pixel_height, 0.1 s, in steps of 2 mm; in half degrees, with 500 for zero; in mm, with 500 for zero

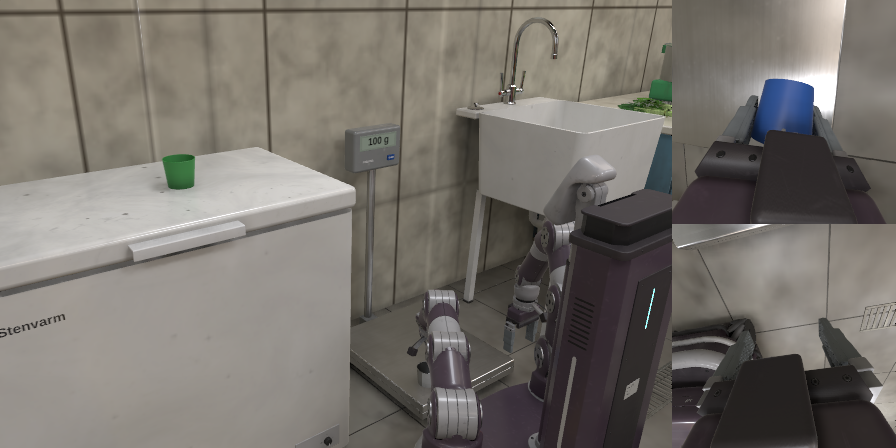R 564 976 1515, 0 100 -1, 82 1 58, 94. L 341 1106 1643, 24 87 44, 45 30 -84, 71. Camera 1284, 0 36 93, 100 0 0

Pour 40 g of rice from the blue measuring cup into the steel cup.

L435353090506500489490
